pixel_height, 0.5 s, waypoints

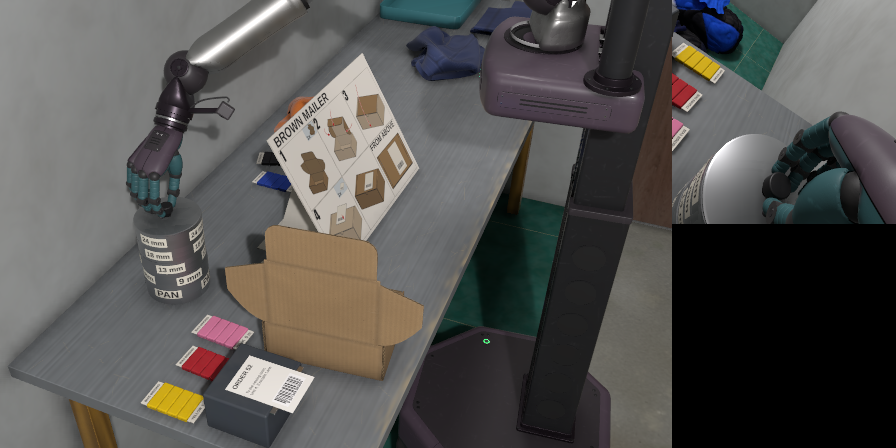R -309 774 1108, -1 100 -4, -47 -5 -88, 16, tips 16 33 124, 21 67 125, 4 60 125, -12 58 122, -28 61 109. Base. Camera 956, 0 59 80, 100 1 0

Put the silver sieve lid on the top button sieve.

R165204182500500500530t499484500i500510500m500518500r500517500l500520500 B500500500
